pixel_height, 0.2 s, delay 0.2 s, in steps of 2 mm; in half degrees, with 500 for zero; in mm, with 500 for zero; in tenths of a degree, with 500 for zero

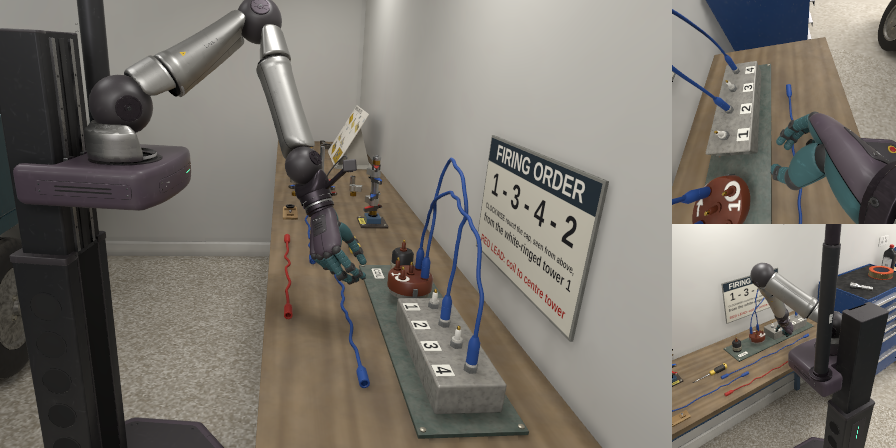R 65 408 936, 65 74 15, -21 37 -90, 30, tips 15 24 124, 24 69 126, 7 70 125, -10 40 66, -22 40 59. Base. Camera 1329, 1 32 95, 100 -5 0

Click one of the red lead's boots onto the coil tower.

R336248458510526527501t500500500r500500500l500500499 B500500500
